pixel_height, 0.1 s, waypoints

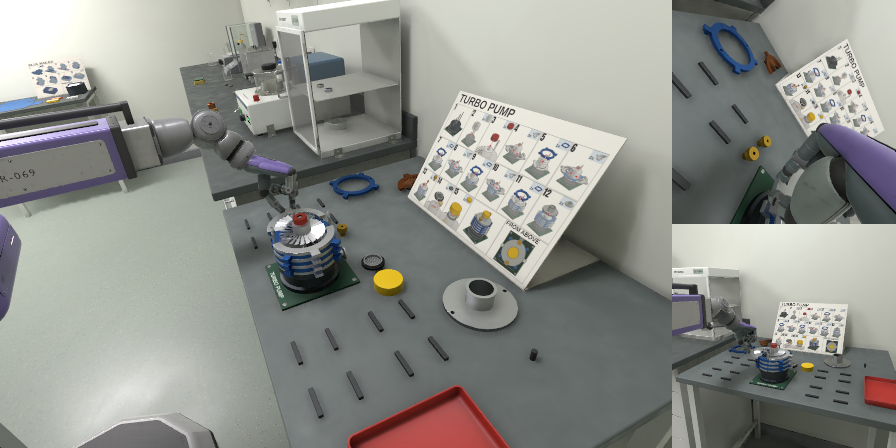R -153 402 711, 15 94 -31, 93 -3 36, 0, tips 15 36 120, 16 60 122, 7 33 70, -7 28 64, -17 31 56. Base. Camera 516, -6 54 84, 99 11 0

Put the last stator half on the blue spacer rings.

R287208114t506535479i508462480m500500500r500500500l501500501 B500501500
